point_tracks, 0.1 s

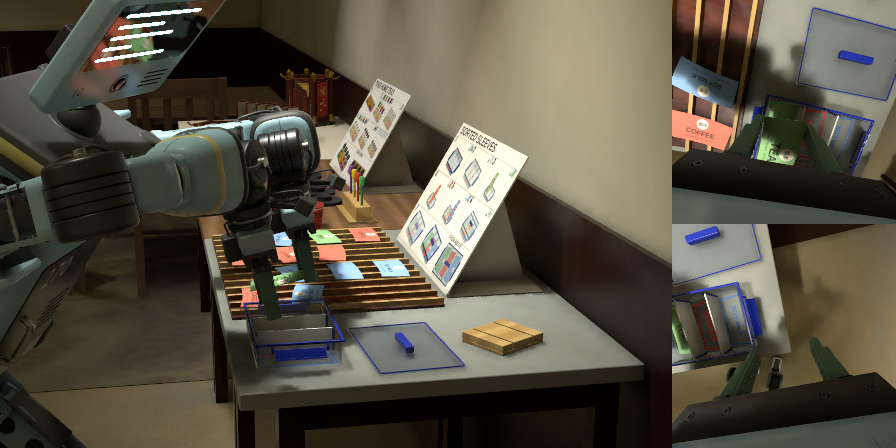R -98 115 1536, 20 94 26, 21 22 -95, 68. L -50 78 1790, 19 95 26, 19 22 -96, 56. Base. Camera 625, 0 -97 -25
0: (249.6, 224.3, 1.504)
1: (263.5, 293.5, 1.578)
2: (272.3, 311.3, 1.494)
10: (291.3, 201.3, 1.759)
11: (309.2, 274.8, 1.754)
12: (301.9, 263.0, 1.827)
base: (0.000, 0.000, 0.000)

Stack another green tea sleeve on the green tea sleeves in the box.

0: (249.7, 224.2, 1.505)
1: (263.5, 293.4, 1.578)
2: (272.3, 311.2, 1.494)
10: (292.0, 205.4, 1.758)
11: (309.6, 278.9, 1.753)
12: (302.8, 267.2, 1.825)
